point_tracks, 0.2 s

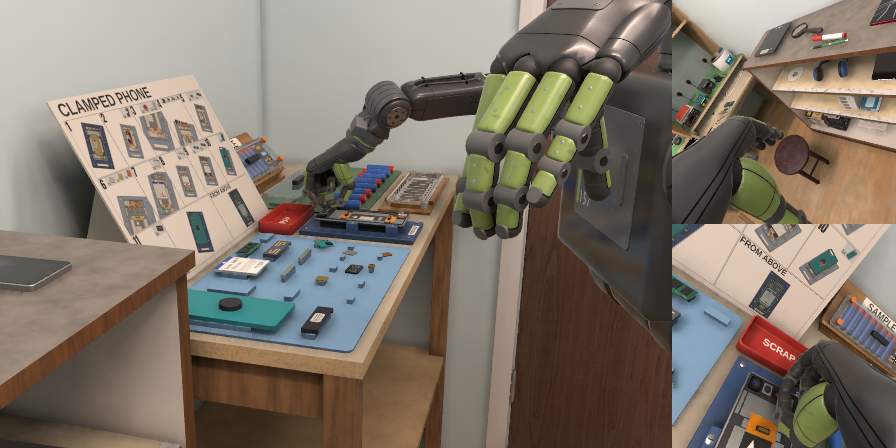R -16 -25 1313, -1 96 27, -94 -11 33, 0, tips 17 41 106, 19 51 107, 6 44 64, -10 42 57, -22 41 52. L 126 -18 443, -1 96 28, 81 -16 56, 96, tips 15 12 123, 21 -106 124, 4 -106 125, -13 -107 122, -28 -104 102. Base. Camera 388, 1 -96 -29
0: (326.9, 144.0, 1.280)
1: (331.5, 209.7, 1.310)
2: (321.3, 208.6, 1.317)
3: (0.017, 0.041, 0.106)
4: (0.019, 0.051, 0.107)
5: (0.006, 0.044, 0.064)
6: (-0.010, 0.042, 0.057)
7: (-0.022, 0.041, 0.052)
10: (558.8, -10.6, 0.408)
11: (596.6, 182.3, 0.475)
12: (473.5, 208.3, 0.410)
13: (0.015, 0.012, 0.123)
14: (0.021, -0.106, 0.124)
15: (0.004, -0.106, 0.125)
16: (-0.013, -0.107, 0.122)
17: (-0.028, -0.104, 0.102)
base: (0.000, 0.000, 0.000)

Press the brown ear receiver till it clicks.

0: (327.1, 142.1, 1.280)
1: (331.7, 207.9, 1.309)
2: (321.5, 206.9, 1.316)
3: (0.019, 0.048, 0.102)
4: (0.020, 0.044, 0.103)
5: (0.006, 0.045, 0.063)
6: (-0.011, 0.043, 0.056)
7: (-0.021, 0.041, 0.052)
10: (559.6, -10.8, 0.408)
11: (597.3, 182.3, 0.475)
12: (474.1, 208.3, 0.409)
